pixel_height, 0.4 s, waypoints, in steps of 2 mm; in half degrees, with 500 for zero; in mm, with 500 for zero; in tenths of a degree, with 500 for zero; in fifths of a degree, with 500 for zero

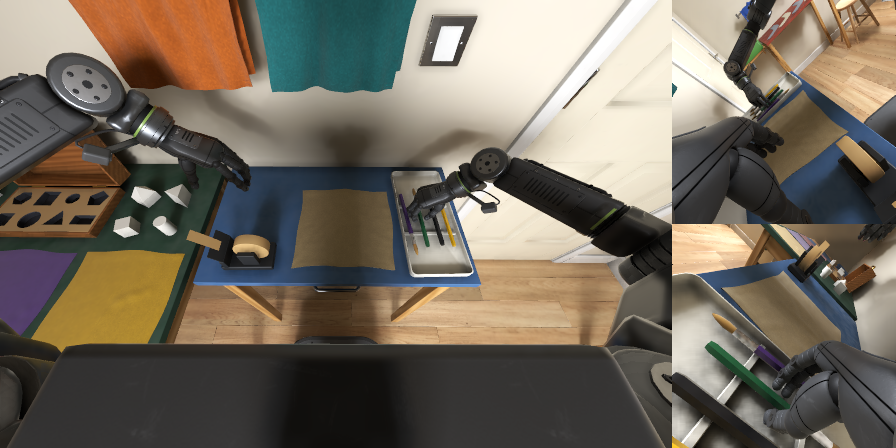R 235 515 342, 0 100 0, -100 0 -1, 20, tips 13 23 105, 20 55 105, 6 56 105, -8 33 55, -18 33 50. L -229 335 298, 0 100 0, -100 0 0, 81, tips 13 10 103, 18 -89 104, 3 -90 105, -11 -90 102, -24 -88 86. Base. Head 0 58. Camera 1336, 0 85 53, 100 0 0

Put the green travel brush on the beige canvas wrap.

R420216411500500500491t500506500i500496500m499497500r500500500l500500500 L219184501 B500500500
